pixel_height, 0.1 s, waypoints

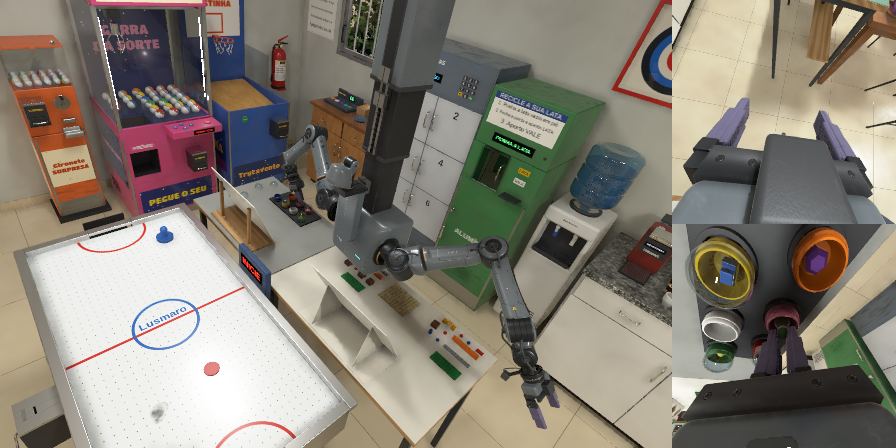R -48 1262 1902, 37 93 -10, 25 0 97, 13. L 814 1111 611, 48 71 -52, -74 0 -68, 94. Base. Camera 1322, 8 60 80, 99 -13 0

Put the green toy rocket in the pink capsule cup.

R300199056500499500496 L547413211500501500500 B500500500
